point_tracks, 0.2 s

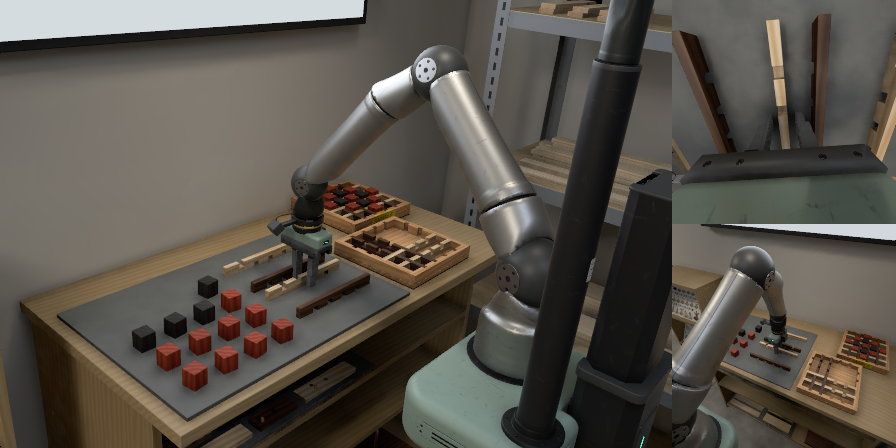R -70 118 1470, -7 91 40, -74 -32 59, 32. Camera 1530, 6 -91 -40
0: (306.0, 227.0, 1.422)
1: (311.7, 280.8, 1.455)
2: (294.9, 272.2, 1.485)

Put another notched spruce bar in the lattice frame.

0: (305.9, 226.8, 1.421)
1: (306.4, 278.0, 1.464)
2: (299.9, 274.7, 1.476)
